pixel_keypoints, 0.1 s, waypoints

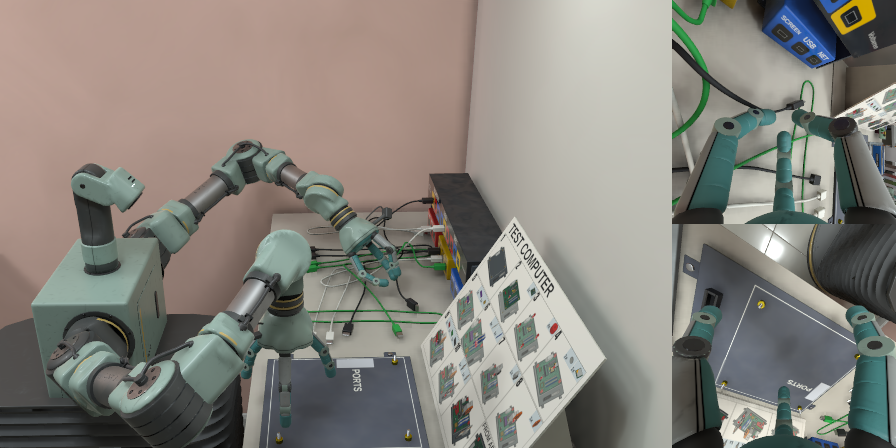R -80 266 1172, 0 91 41, -2 -41 91, 142, tips 0 -82 147, 71 41 147, -71 41 147. L 121 114 1587, 63 76 -15, 50 -55 -67, 23, tips 0 19 147, 17 -10 147, -17 -10 147. Base. Camera 805, 0 -91 -41

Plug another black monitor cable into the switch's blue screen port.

R449646500 L544513473568587485562589480t500490500i491505500m508505500 B501500499
